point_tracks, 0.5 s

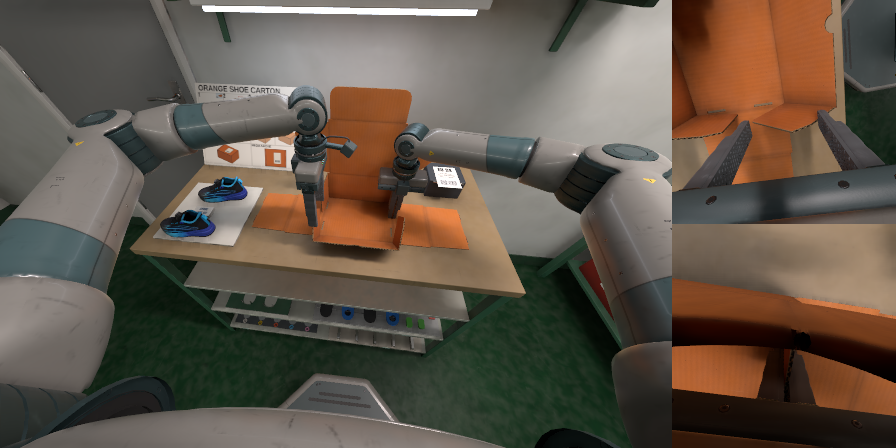R 187 -34 744, 0 64 77, 99 10 -9, 2. L -53 -41 615, 0 66 75, -13 74 -66, 89. Base. Head 6 49. Camera 553, 0 -66 -75
0: (399.1, 184.8, 0.652)
1: (387.8, 212.4, 0.745)
2: (394.6, 213.0, 0.743)
10: (312.2, 171.4, 0.525)
11: (311.5, 222.6, 0.579)
12: (319.1, 194.8, 0.651)
base: (0.000, 0.000, 0.000)
head: (0.098, 0.850)

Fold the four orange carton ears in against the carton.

0: (398.8, 186.4, 0.659)
1: (388.0, 214.1, 0.750)
2: (394.0, 214.7, 0.748)
10: (316.9, 156.5, 0.557)
11: (315.8, 206.3, 0.612)
12: (322.5, 181.4, 0.683)
